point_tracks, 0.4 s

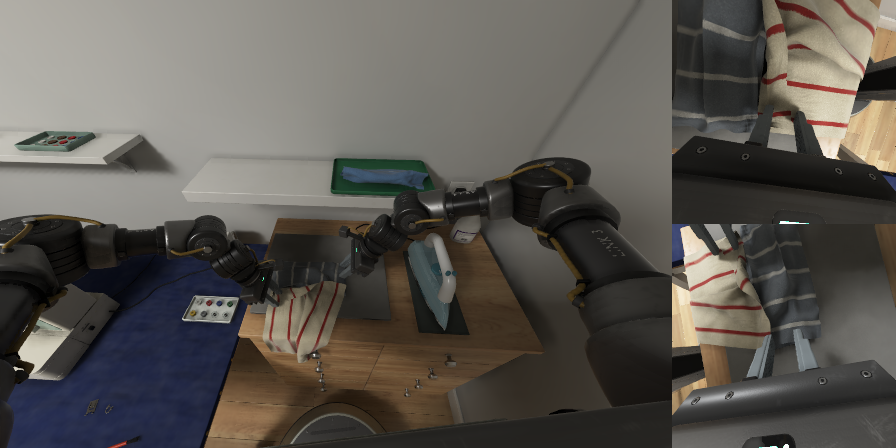R 25 140 692, -50 57 65, 6 -73 68, 28. L -181 223 679, 34 67 66, -6 72 -69, 30. Base. Head -5 45. Camera 1526, 0 -71 -71
0: (366.1, 249.2, 0.613)
1: (342.9, 275.2, 0.675)
2: (343.4, 261.8, 0.708)
10: (251.9, 276.3, 0.599)
11: (273.1, 304.4, 0.661)
12: (277.2, 288.9, 0.696)
base: (0.000, 0.000, 0.000)
head: (-0.087, 0.787)

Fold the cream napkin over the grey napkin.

0: (366.0, 249.1, 0.613)
1: (342.9, 275.1, 0.676)
2: (343.4, 261.7, 0.708)
10: (252.4, 275.8, 0.603)
11: (273.8, 302.8, 0.667)
12: (277.2, 289.5, 0.697)
